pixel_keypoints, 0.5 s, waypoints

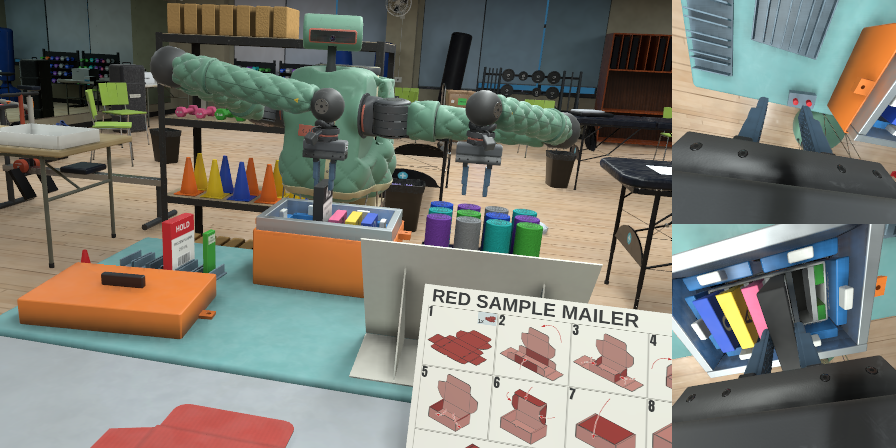R -33 -103 1569, -5 96 27, -98 -11 19, 28. L 354 -85 1514, -5 96 27, -97 -10 20, 40. Camera 586, 5 -96 -27

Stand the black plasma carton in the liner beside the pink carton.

R488406511490473512482471509 L642380500
